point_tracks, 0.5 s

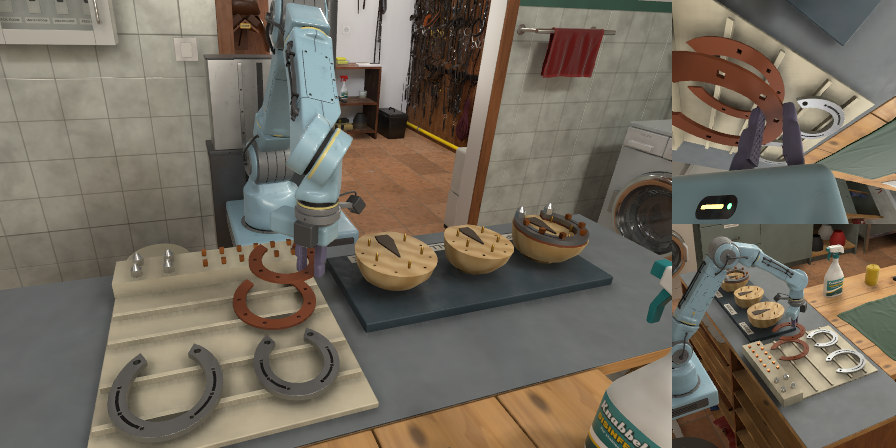R -32 71 711, -4 90 43, 87 24 -42, 22. Base. Camera 486, 3 -90 -44
0: (317.0, 198.0, 0.659)
1: (304.4, 263.3, 0.720)
2: (326.5, 270.7, 0.702)
base: (0.000, 0.000, 0.000)

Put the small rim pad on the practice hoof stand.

0: (393.9, 181.3, 0.686)
1: (381.5, 247.2, 0.743)
2: (392.5, 250.5, 0.734)
